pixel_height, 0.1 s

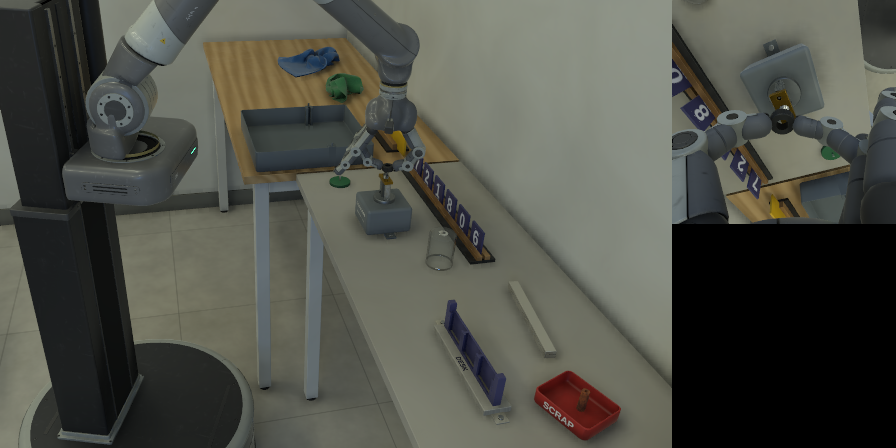R 144 683 1404, 1 100 0, -99 1 17, 20, tips 0 -24 157, 30 106 172, 0 19 160, -30 99 175. Base. Camera 829, 2 51 86, 100 -4 0

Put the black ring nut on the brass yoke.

R386167145500500500485t500505498i500504498m500491497r500500500 B500500500
